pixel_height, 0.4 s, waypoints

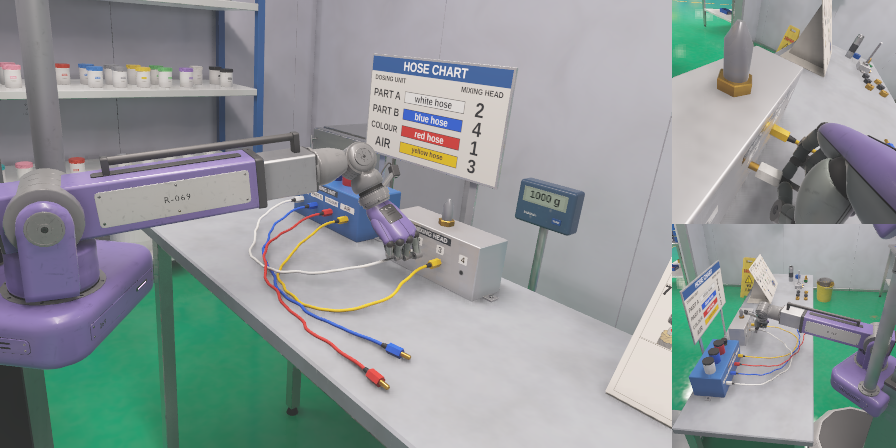R 169 438 1049, 17 95 25, 60 10 -79, 0, tips 16 38 104, 19 56 103, 7 33 70, -8 29 64, -17 31 56. Base. Camera 479, 2 33 94, 100 -6 0

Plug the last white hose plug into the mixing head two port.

R405258042500500500500t502505497i501493496m500500501r500500499l501499502 B500500501
